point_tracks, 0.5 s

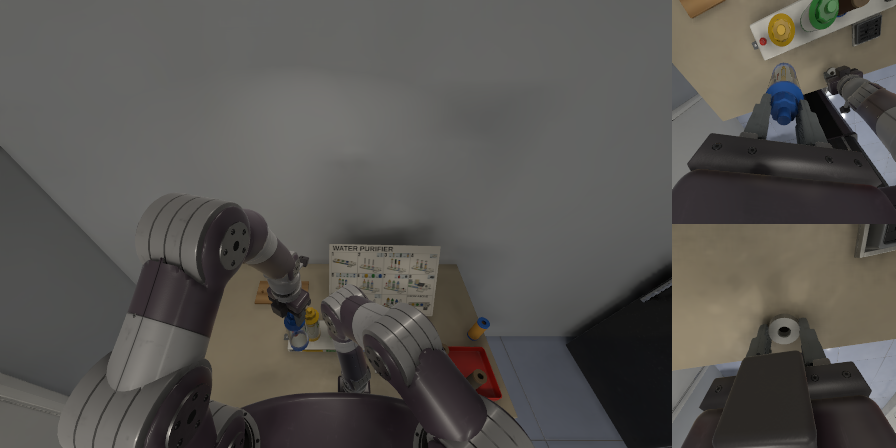R 53 561 857, 0 72 70, 100 1 0, 42. L -114 246 702, 0 72 70, 85 36 -37, 36. Base. Camera 1017, 0 -71 -70
0: (353.0, 383.7, 0.773)
1: (341.8, 394.1, 0.857)
2: (360.7, 394.3, 0.857)
10: (286.7, 290.5, 0.618)
11: (301.1, 319.8, 0.691)
12: (284.4, 309.5, 0.713)
base: (0.000, 0.000, 0.000)

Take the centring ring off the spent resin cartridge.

0: (352.9, 383.5, 0.772)
1: (339.1, 393.9, 0.856)
2: (363.1, 394.2, 0.855)
10: (286.8, 290.4, 0.618)
11: (295.6, 316.3, 0.698)
12: (289.7, 312.6, 0.706)
